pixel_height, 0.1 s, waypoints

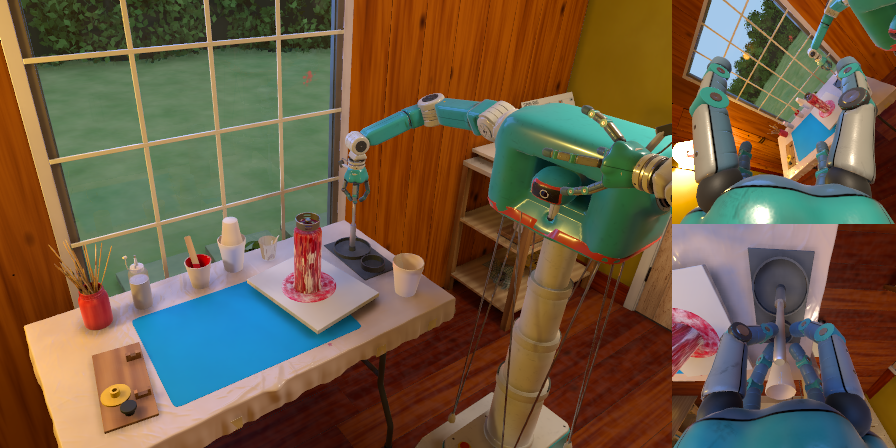R 96 875 1719, 2 100 0, 99 -2 -15, 22, tips 0 -18 123, 18 0 123, 0 18 123, -18 0 124. L 437 345 880, -47 11 88, 88 14 45, 126, tips 0 73 123, 73 0 123, 0 -73 123, -73 0 123. Base. Camera 1101, 1 50 87, 100 -3 0

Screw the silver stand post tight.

R355197226499485500499t500500500i498500500m500499500r503500499 L576151756 B499500500
